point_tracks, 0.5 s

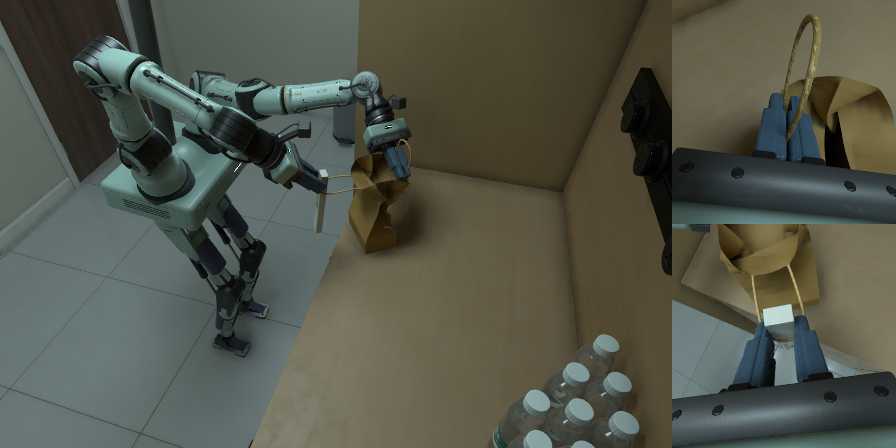R -41 -90 956, 63 34 70, 29 73 -62, 22. L 151 -114 1022, 35 92 -19, -92 29 -26, 6. Camera 801, 0 -73 -68
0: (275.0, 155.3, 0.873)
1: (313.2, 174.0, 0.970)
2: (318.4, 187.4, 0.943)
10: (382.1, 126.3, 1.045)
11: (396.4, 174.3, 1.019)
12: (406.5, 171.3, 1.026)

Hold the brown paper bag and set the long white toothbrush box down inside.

0: (270.9, 153.6, 0.870)
1: (309.8, 173.5, 0.965)
2: (314.3, 185.2, 0.942)
10: (386.6, 124.7, 1.049)
11: (402.2, 172.0, 1.025)
12: (410.0, 169.6, 1.030)
